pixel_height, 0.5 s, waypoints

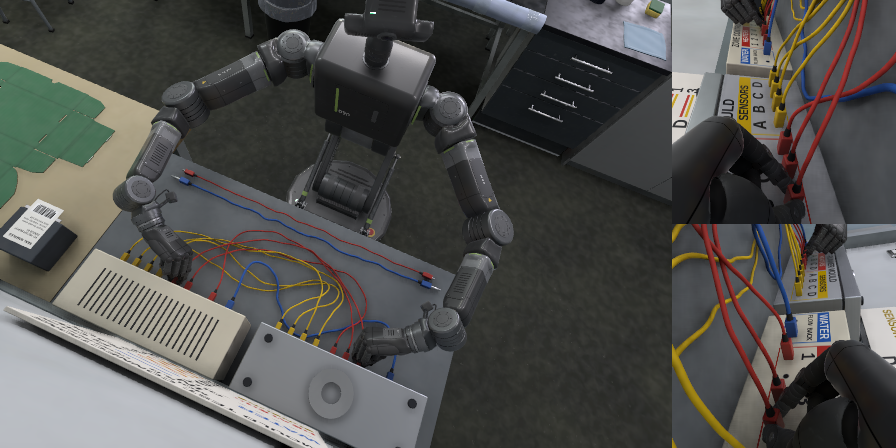R -292 893 241, -11 71 -70, 93 -18 -32, 0, tips 17 37 124, 17 58 125, 7 45 63, -10 43 56, -22 42 51. L 162 893 54, -39 72 -57, 90 18 -40, 0, tips 17 -37 123, 16 -58 126, 7 -45 63, -10 -43 56, -22 -42 51. Base. Camera 951, 11 90 41, 99 -12 0

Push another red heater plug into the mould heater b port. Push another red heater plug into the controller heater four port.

R175277056499501501501t501531485i505469483m500500500r500500501l500500500 L360360057499499500500t501470485i506532484m500500500r500500500l500500500 B500500500
